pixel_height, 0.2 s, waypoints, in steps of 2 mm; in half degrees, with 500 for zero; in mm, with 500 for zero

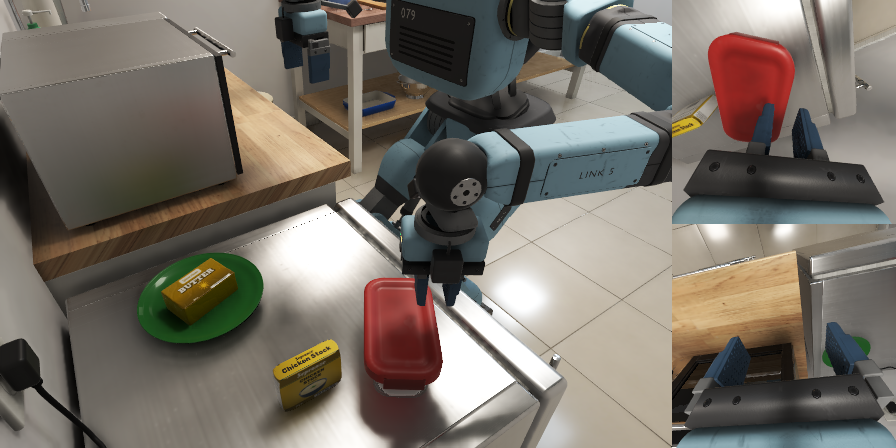R -66 260 842, 0 100 0, 52 0 -85, 94. L 117 413 399, 0 100 0, 100 0 -5, 26. Camera 1376, -2 60 80, 100 3 0

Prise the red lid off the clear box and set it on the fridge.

R305067558 L433301472498500500500
